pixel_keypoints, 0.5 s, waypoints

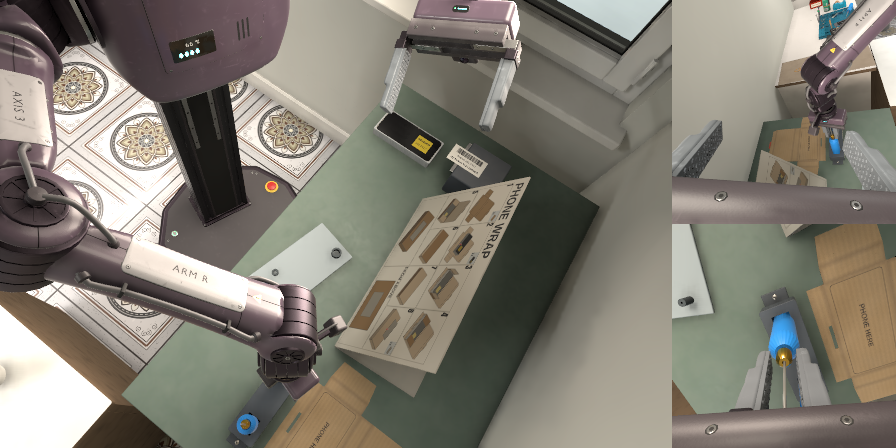R -87 252 790, -11 40 91, 61 75 -26, 22. L 114 -131 518, -32 95 1, -83 -28 48, 110. Base. Camera 974, 10 -40 -91

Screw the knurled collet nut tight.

R451700501445703499454723503 L631179501548315501654342500
